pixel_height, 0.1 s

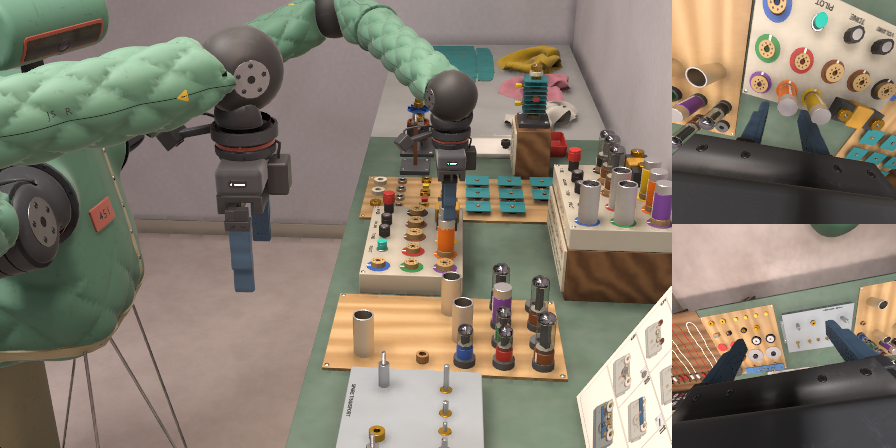R -104 446 880, 0 100 0, 7 0 100, 110. L 184 661 1472, 0 100 0, 5 0 100, 41. Base. Camera 793, -1 42 91, 100 3 0

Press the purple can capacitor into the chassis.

R252254347500500500500 L456204151500498500500 B500500500
